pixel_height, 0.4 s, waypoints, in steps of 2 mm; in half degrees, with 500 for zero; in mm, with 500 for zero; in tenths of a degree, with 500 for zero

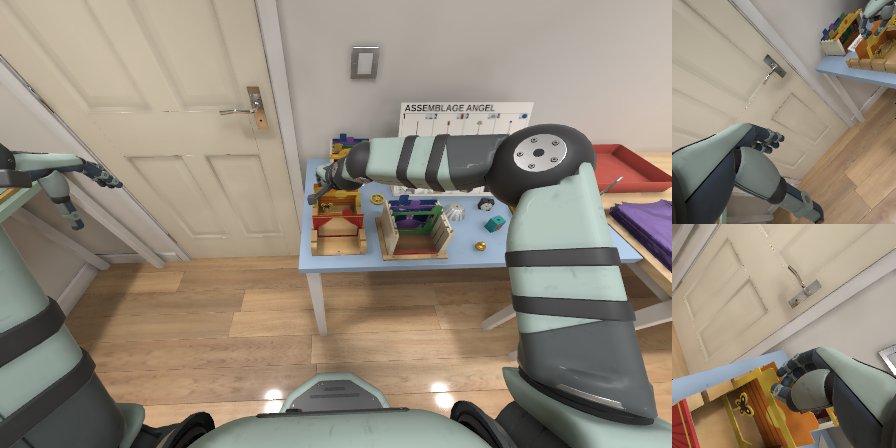R -31 435 491, -5 97 22, -40 -22 89, 9, tips 14 40 102, 18 65 106, 4 59 105, -8 27 57. L -412 272 277, 0 100 0, 3 0 -100, 81, tips 13 10 103, 18 -89 104, 3 -89 105, -11 -90 102. Base. Camera 1362, 0 77 64, 100 0 0

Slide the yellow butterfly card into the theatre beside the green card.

R324195452500500500501t500501499i500500500m499500501r500500501 L096201545500500500500 B500500500
